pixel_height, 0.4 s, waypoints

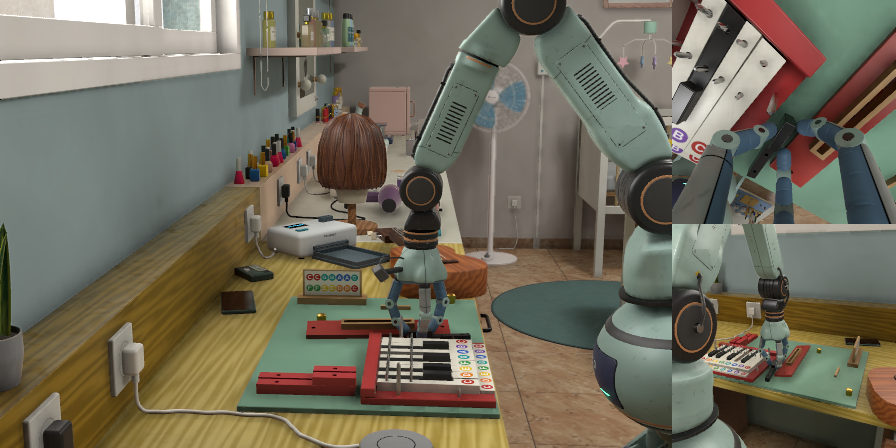R 143 487 1490, 0 100 0, -10 0 100, 30, tips 0 -18 147, 22 13 146, -22 12 146. Base. Camera 521, 0 20 98, 100 1 0

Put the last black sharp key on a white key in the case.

R418327035500501500498t500495499i498499500m503499500
